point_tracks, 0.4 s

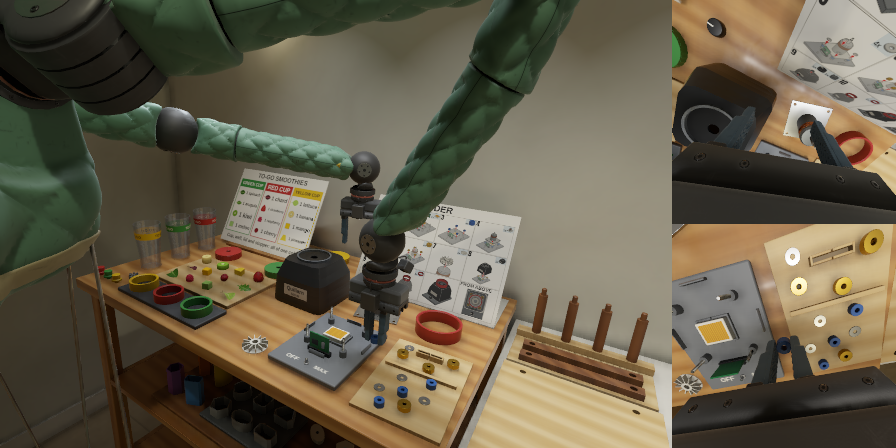R 81 230 800, -3 96 28, 83 18 -53, 19. L 68 48 1108, -3 96 29, 94 13 -30, 78. Base. Camera 524, 3 -96 -28
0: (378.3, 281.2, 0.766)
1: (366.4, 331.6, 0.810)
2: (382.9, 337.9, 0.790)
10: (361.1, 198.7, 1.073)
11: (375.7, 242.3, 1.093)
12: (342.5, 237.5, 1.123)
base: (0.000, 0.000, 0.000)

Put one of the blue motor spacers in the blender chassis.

0: (350.7, 258.8, 0.844)
1: (342.3, 306.2, 0.887)
2: (354.3, 310.5, 0.870)
10: (361.0, 198.7, 1.073)
11: (375.5, 242.2, 1.093)
12: (342.3, 237.5, 1.123)
